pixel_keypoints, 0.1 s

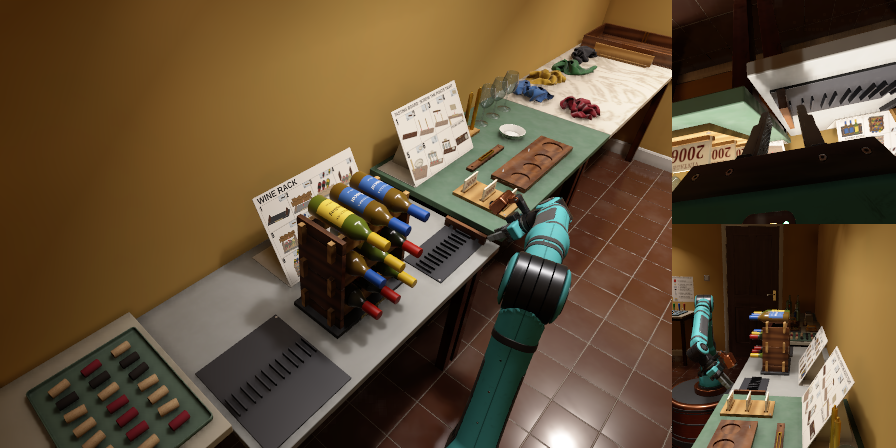R 530 35 1575, -49 29 82, -69 45 -57, 36. Base. Camera 1085, 1 -77 -64

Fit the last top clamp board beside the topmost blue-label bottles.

R684500505659509505651521505 B500500500
